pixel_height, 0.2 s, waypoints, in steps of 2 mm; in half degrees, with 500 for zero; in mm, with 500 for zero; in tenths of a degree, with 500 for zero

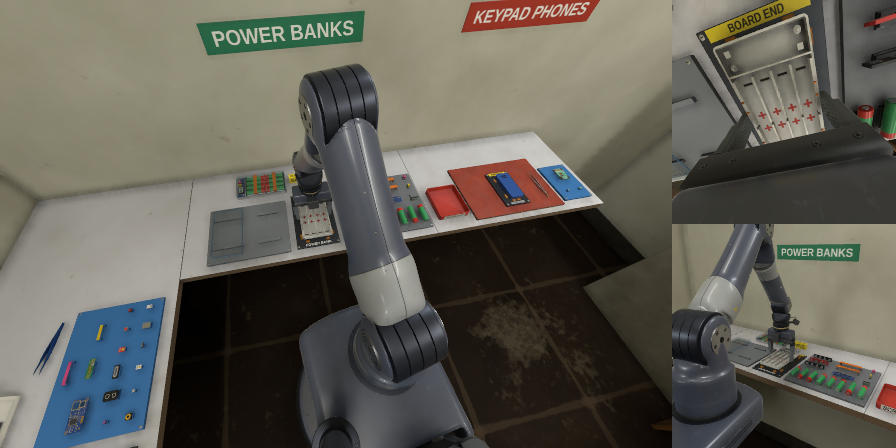R -75 710 523, 0 100 0, 98 0 20, 95. Base. Camera 1525, 0 83 56, 100 0 0

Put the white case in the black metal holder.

R312213405500500500491 B500500500
